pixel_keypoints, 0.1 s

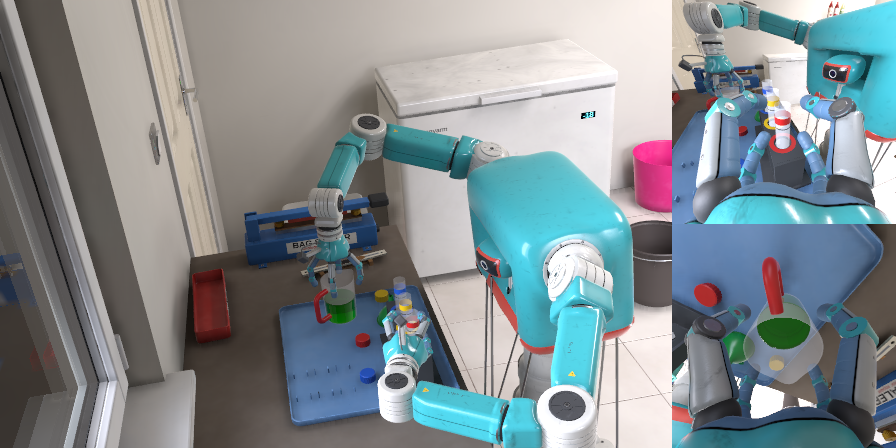R 1 139 1935, 11 88 46, 10 -48 87, 93, tips 0 -53 123, 53 0 124, 0 53 124, -53 0 124. L 147 203 1591, 18 -48 86, 61 -63 -48, 52, tips 0 32 123, 33 0 123, 0 -33 123, -33 0 123. Base. Camera 1134, -11 -88 -47

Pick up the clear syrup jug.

R495525502498606504502571500t500505500i489500499m500489499r511500499 L566706500585634499560666501i500500500m500500500r501500500 B500500500
